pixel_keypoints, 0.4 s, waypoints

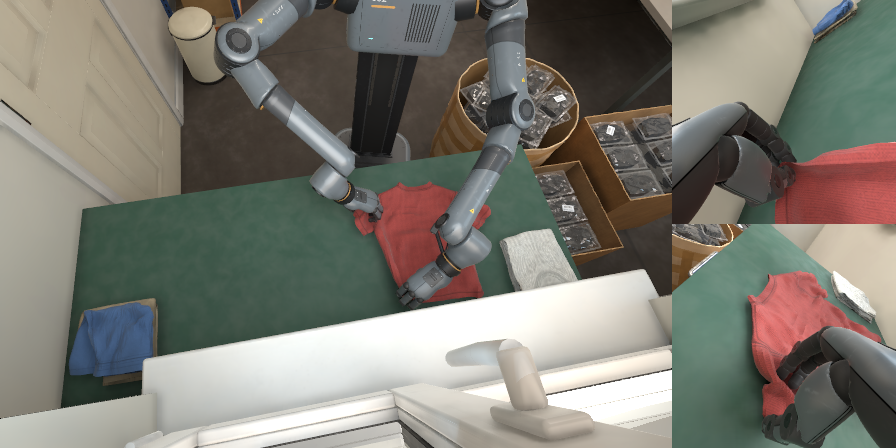R 80 -45 1044, -2 37 93, 100 7 0, 41, tips 17 18 123, 26 75 125, 6 75 125, -15 75 121. L 188 187 923, -22 53 82, 74 -45 50, 0, tips 18 -45 121, 25 -58 124, 6 -56 124, -13 -52 121. Base. Camera 974, 1 -38 -93

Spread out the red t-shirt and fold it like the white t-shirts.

R526449487514476488531477488t500500500i500500500m500501500r500501500 L588575500t504474486i498521491m500509496r500500500 B500500500
